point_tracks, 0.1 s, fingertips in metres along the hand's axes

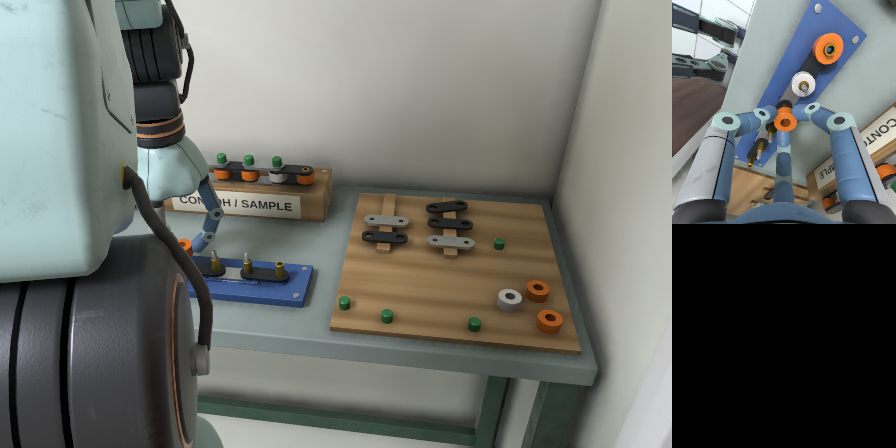R -195 27 706, 1 83 56, 15 -56 82, 20, tips 0 -17 146, 16 9 146, -16 9 146. Base. Camera 1326, -1 -82 -57
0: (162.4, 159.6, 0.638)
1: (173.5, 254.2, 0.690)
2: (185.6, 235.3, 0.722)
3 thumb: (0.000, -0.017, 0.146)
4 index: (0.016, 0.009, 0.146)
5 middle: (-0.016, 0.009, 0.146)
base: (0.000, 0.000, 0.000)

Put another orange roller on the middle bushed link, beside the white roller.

0: (163.3, 163.8, 0.641)
1: (176.4, 254.2, 0.699)
2: (184.1, 242.0, 0.720)
3 thumb: (0.000, -0.007, 0.141)
4 index: (0.004, 0.002, 0.139)
5 middle: (-0.004, 0.002, 0.139)
